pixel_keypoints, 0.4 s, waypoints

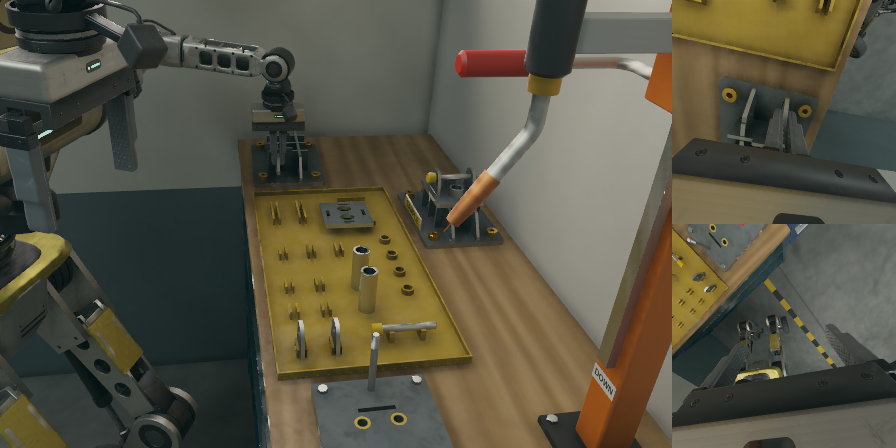R -215 -34 557, -4 86 50, -27 47 -84, 110. L -128 -145 1427, -4 87 50, -99 3 -14, 5. Base. Camera 653, 4 -87 -50

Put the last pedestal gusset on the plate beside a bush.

R229233500 L441326502438404502446403501 B500500500
